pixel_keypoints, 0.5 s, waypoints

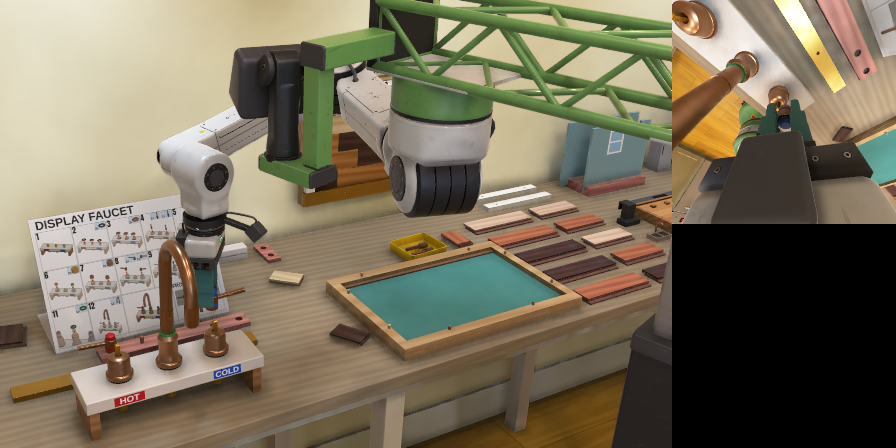R -216 120 1426, -4 91 41, 4 -41 91, 20. Base. Camera 1670, 3 -91 -41

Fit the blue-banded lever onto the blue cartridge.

R372528497374629503375620490 B500500500
